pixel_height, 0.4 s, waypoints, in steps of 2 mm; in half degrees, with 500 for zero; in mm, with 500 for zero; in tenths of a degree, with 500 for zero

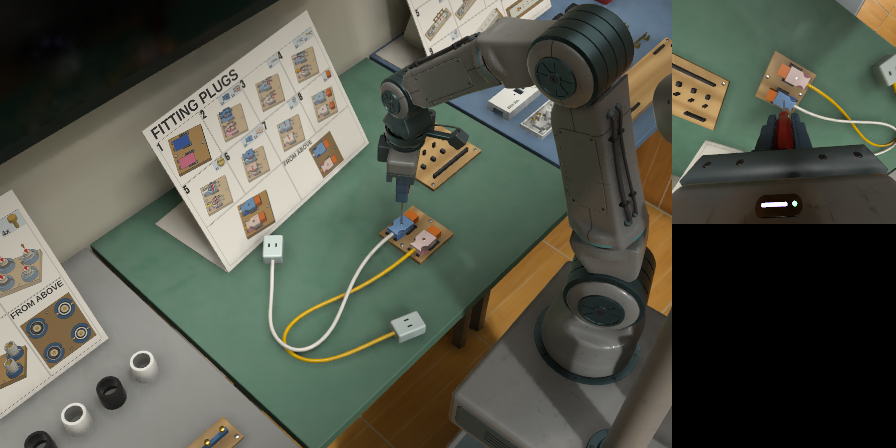R 93 1054 978, 0 100 0, -19 0 -98, 20. Base. Camera 1932, -2 76 65, 100 2 0

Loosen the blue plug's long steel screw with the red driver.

R402190438500498500494 B500500500
